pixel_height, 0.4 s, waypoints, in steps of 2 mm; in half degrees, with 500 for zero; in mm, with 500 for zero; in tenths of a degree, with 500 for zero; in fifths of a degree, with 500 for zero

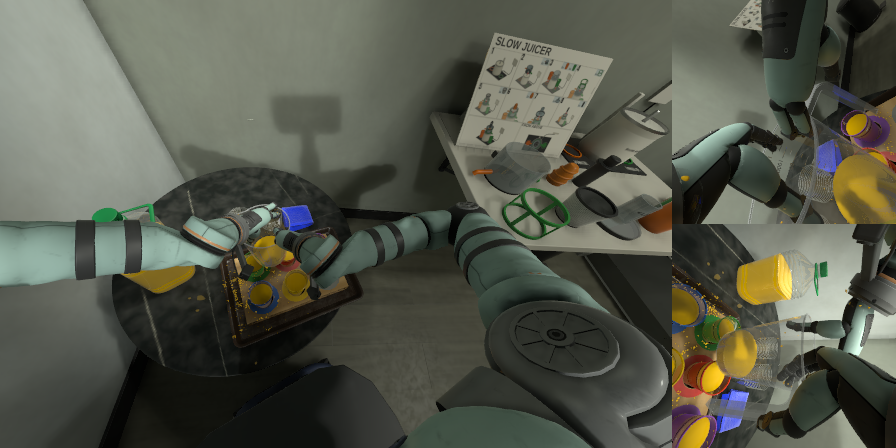R -20 506 273, 18 83 53, -94 -1 34, 44, tips 13 11 105, 18 67 105, 4 69 106. L -103 501 298, -6 95 31, -56 22 -80, 81, tips 13 9 103, 17 -91 103, 3 -92 103. Base. Head -29 39. Camera 1172, 14 83 54, 99 -16 0

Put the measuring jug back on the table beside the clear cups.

R295240333501500501485t506535489i499476495m499484496 L261227335499500501499t497529482i501499499m496474488 B500500500 E501500
